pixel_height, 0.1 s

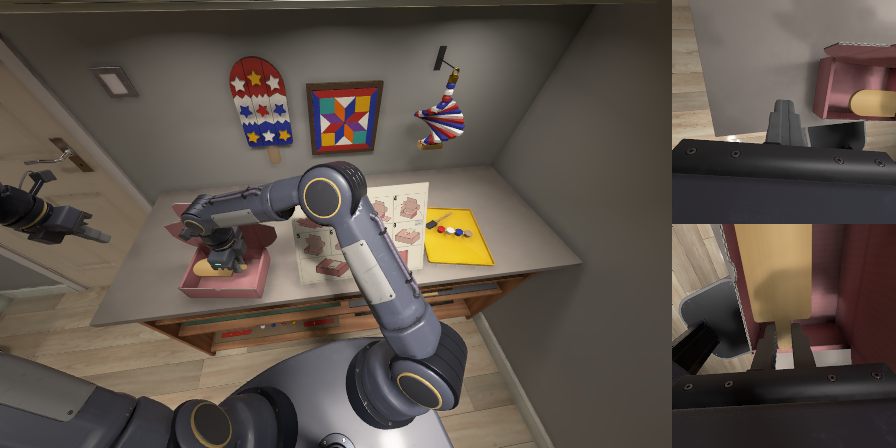R -285 586 329, 1 100 -1, 0 1 100, 16. L -591 460 337, 14 96 26, 99 -14 0, 0. Base. Head -18 50. Camera 700, 0 77 64, 100 0 0

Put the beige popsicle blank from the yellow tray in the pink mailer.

R239267094501500501494 L101237241500500500500 B500500500 E500500
